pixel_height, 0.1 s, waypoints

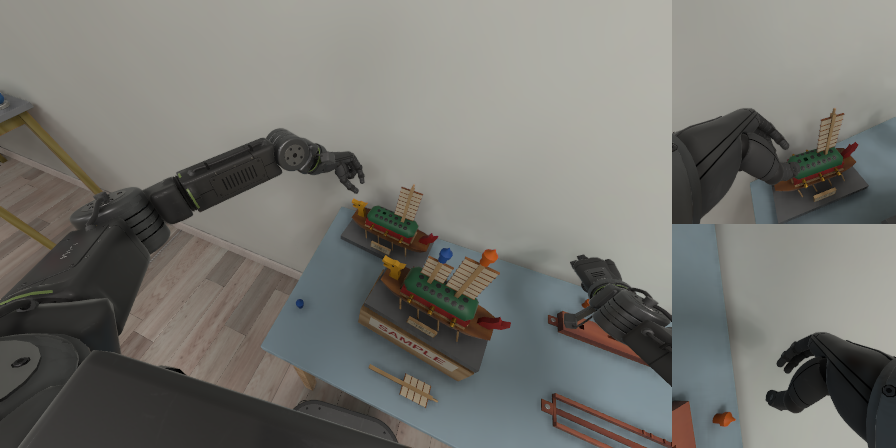R 578 583 291, 61 76 21, -8 -20 98, 33, tips 13 17 104, 20 62 105, 5 62 105, -8 34 56, -18 33 50. L 52 465 481, 54 81 -24, -47 5 -88, 11, tips 13 -22 104, 13 -56 105, 5 -37 62, -8 -34 55, -18 -33 50. Base. Head 15 52. Camera 714, 0 79 61, 100 0 0

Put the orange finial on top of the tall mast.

R590281122496510513499t500500500i500500500m500500500r500500499l500500499 L357183249500499500501t500500500i500500500m500501499r500500500l500500500 B500500500 E502500
